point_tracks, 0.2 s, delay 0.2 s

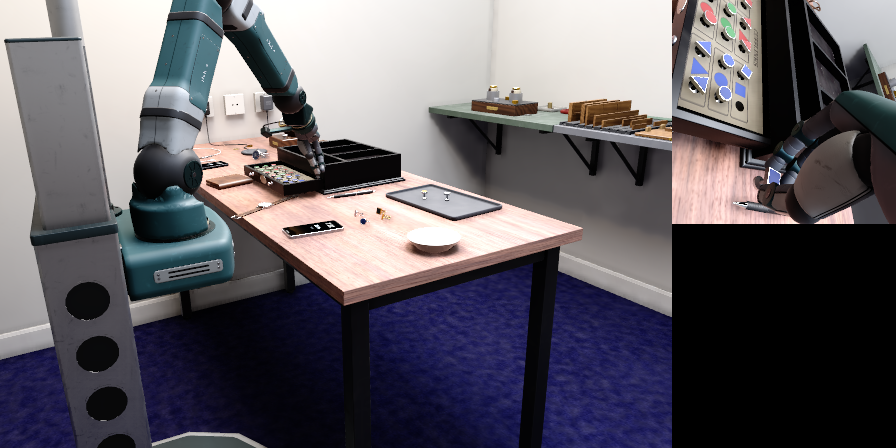R -49 -144 1515, 30 91 30, 11 -35 93, 6, tips 15 34 124, 22 58 125, 4 51 124. Base. Camera 419, -3 -95 -31
0: (302.0, 124.7, 1.479)
1: (315.7, 169.5, 1.503)
2: (317.1, 167.0, 1.527)
3: (0.015, 0.034, 0.124)
4: (0.022, 0.058, 0.125)
5: (0.004, 0.051, 0.124)
base: (0.000, 0.000, 0.000)

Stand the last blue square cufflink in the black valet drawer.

0: (287.0, 124.8, 1.546)
1: (301.2, 167.0, 1.577)
2: (301.5, 165.1, 1.596)
3: (0.016, 0.040, 0.122)
4: (0.021, 0.053, 0.124)
